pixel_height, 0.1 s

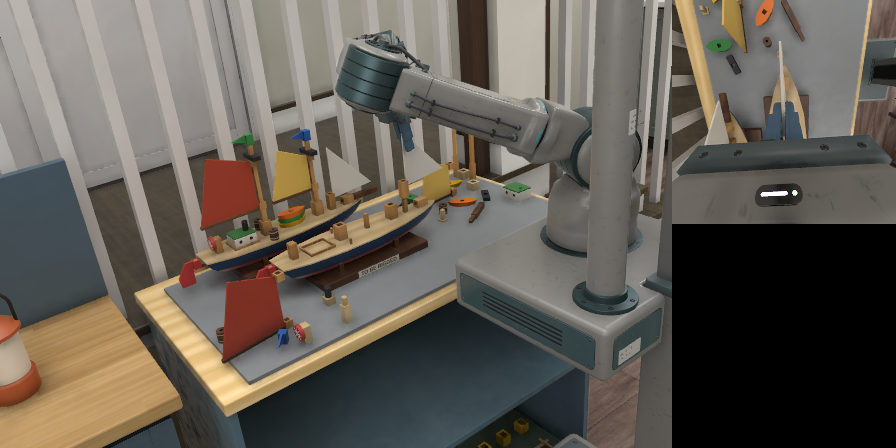R 98 466 1378, 17 98 12, 58 0 -81, 3. Base. Camera 703, -6 42 91, 99 13 0

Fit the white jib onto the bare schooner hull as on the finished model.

R406146232500500500497
